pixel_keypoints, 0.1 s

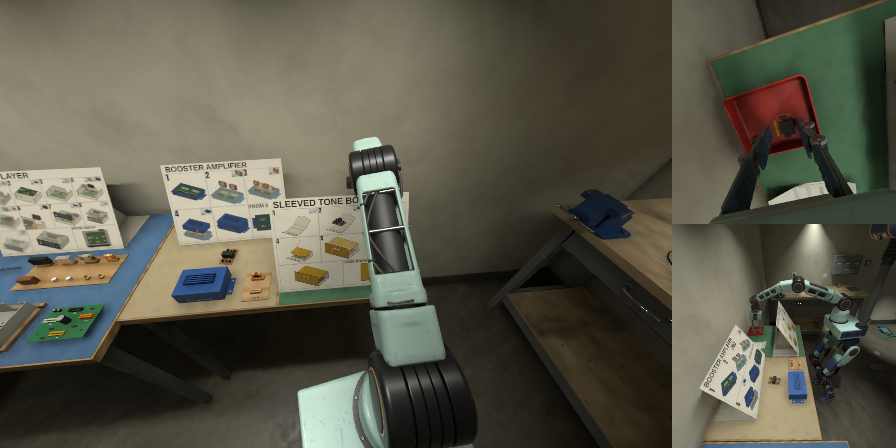R 89 -65 976, -2 66 75, 10 75 -65, 44. Base. Head -14 44. Camera 665, 0 -72 -69

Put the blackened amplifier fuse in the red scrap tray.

R522435475518461478520476477 B500500500 E499500
